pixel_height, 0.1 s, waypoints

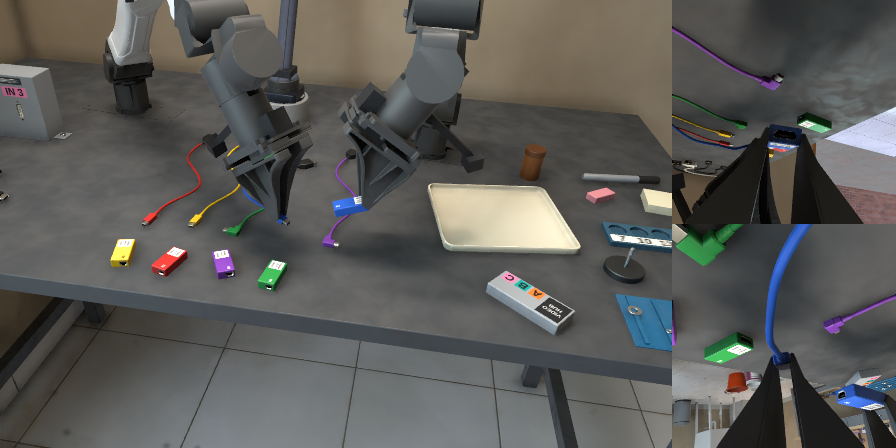R -63 390 603, 47 81 -35, 64 -4 76, 10. L 57 362 601, -59 80 -9, 11 -3 -99, 21. Camera 445, 2 56 83, 100 -4 0

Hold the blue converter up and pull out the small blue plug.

R289227042495522497490 L367197079498477502490
